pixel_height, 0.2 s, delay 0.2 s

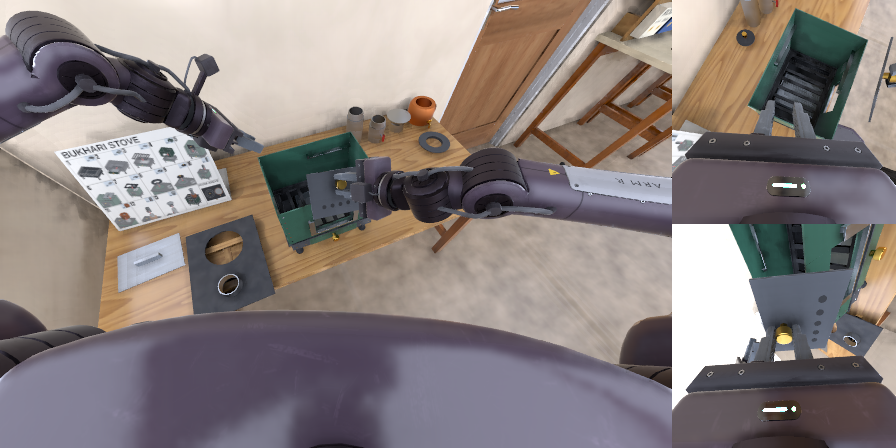R 12 386 326, -63 54 56, 11 78 -62, 23. L -191 353 419, 46 79 41, 67 0 -74, 26. Base. Camera 755, 0 87 50, 100 0 0

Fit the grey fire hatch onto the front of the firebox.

R333196349529488505489 L251143401500500500500 B500500500
